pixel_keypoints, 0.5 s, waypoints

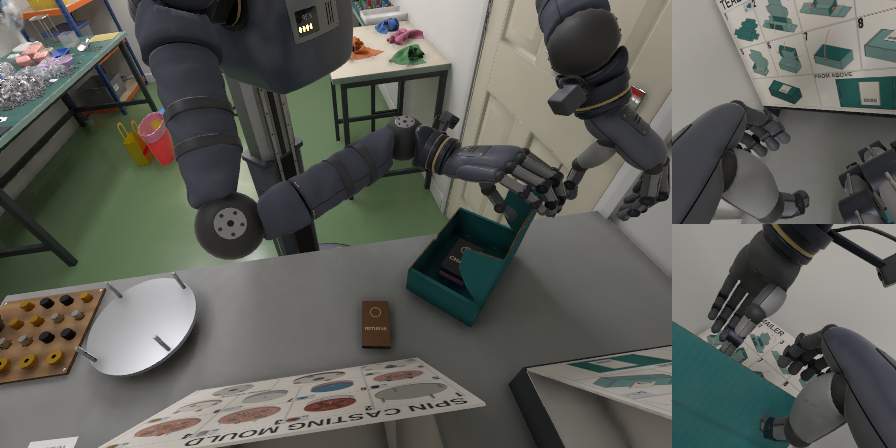R 290 -26 481, 62 77 11, 44 -24 -86, 53, tips 15 12 124, 21 81 125, 4 81 125, -12 81 122, -28 84 109. L 390 -34 480, 8 70 71, -76 -42 50, 54, tips 15 -12 124, 21 -81 125, 4 -81 125, -12 -81 121, -27 -83 109. Base. Camera 634, -9 -69 -71

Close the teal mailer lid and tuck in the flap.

R637404559669501533708480545t500502500i500499500m500498500r500500500l500499500 L789346521722443511765466529t500492500i500508500m500509500r500508500l500508500 B500500500
